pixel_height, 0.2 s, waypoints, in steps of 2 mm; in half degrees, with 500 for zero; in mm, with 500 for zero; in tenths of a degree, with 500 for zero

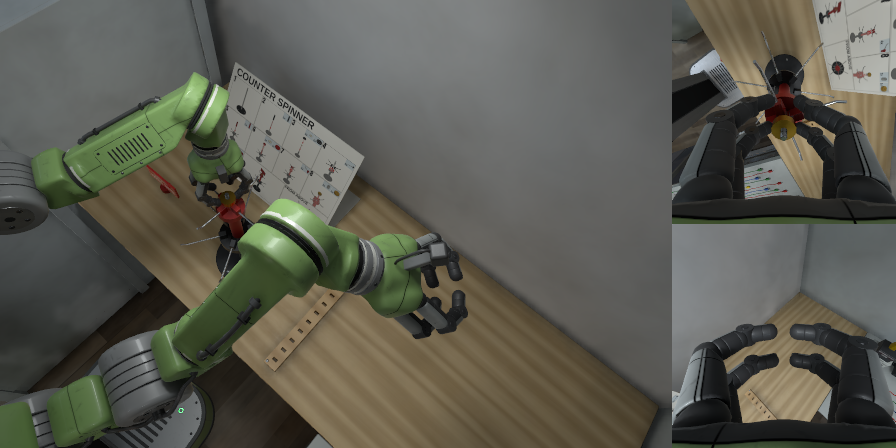R 192 537 164, 82 58 3, 3 0 -100, 11, tips 19 -14 130, 18 14 130, -18 14 131, -18 -14 131. L -160 784 437, 0 100 0, 90 0 44, 19, tips 18 18 147, 18 -18 146, -18 -20 147, -18 21 147. Base. Camera 1938, 7 90 43, 100 -8 0

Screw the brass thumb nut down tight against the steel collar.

R449289700500500500500t500500500i500500500m500500500r500500500 L226188577500533499501i500499500m500521493r500479492 B500500500
